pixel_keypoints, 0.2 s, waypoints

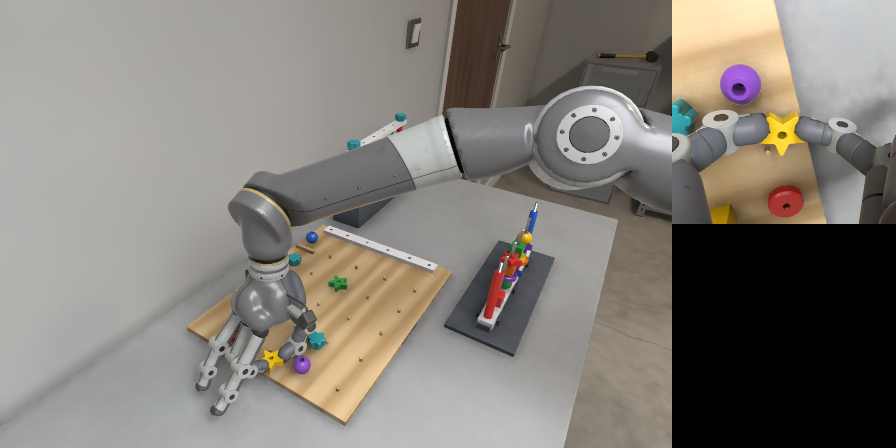R -104 232 720, -2 92 39, -77 24 -59, 20, tips 0 -24 158, 30 111 168, 0 19 160, -30 108 169. Base. Camera 595, 1 -85 -52

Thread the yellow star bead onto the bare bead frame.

R477548470484641467464649479t500501500i500505496m500498499r500502499 B500500500
